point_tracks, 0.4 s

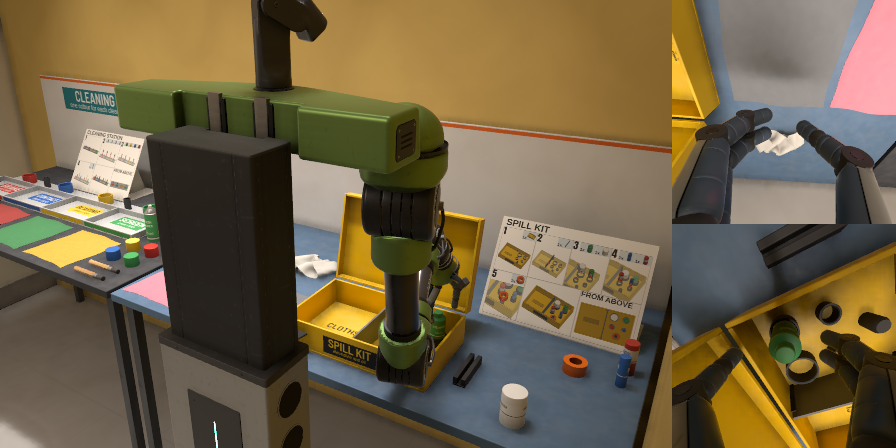R 277 229 1568, 1 93 38, -78 25 -58, 85, tips 0 -55 145, 12 47 146, -12 47 146. L -228 35 1770, 10 86 51, -84 -20 50, 26, tips 0 22 146, 12 -21 147, -12 -21 147. Base. Camera 1736, -1 -93 -38
0: (442.6, 268.8, 1.522)
1: (453.1, 303.1, 1.598)
2: (426.2, 316.3, 1.537)
3: (0.000, -0.055, 0.145)
4: (0.012, 0.047, 0.146)
5: (-0.012, 0.047, 0.146)
10: (251.4, 199.6, 1.709)
11: (252.5, 233.2, 1.782)
12: (264.6, 236.4, 1.758)
13: (0.000, 0.022, 0.146)
14: (0.012, -0.021, 0.147)
15: (-0.012, -0.021, 0.147)
base: (0.000, 0.000, 0.000)

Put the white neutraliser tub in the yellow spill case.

0: (455.3, 268.2, 1.459)
1: (466.8, 305.3, 1.528)
2: (437.1, 316.2, 1.480)
3: (0.000, -0.049, 0.145)
4: (0.012, 0.048, 0.146)
